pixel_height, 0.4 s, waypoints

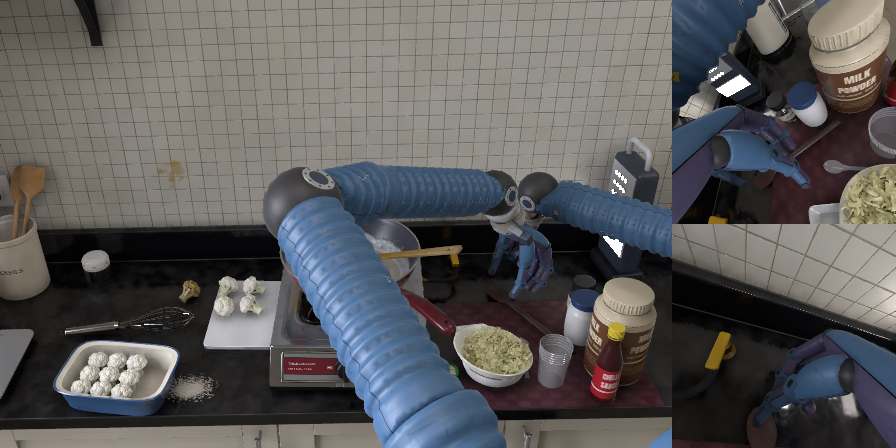R 341 998 1396, -36 92 -17, 32 30 90, 11, tips 15 0 143, 18 28 120, 5 23 96, -8 21 90. L 355 925 1206, -7 98 -19, -86 -16 -48, 35, tips 15 -17 145, 23 -66 142, 6 -66 142, -10 -67 137. Camera 1049, -1 53 85, 100 3 0

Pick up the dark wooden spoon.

R496270029500500501489t500503500i499495495m500499500r500500501 L532302069501500500501m500500500
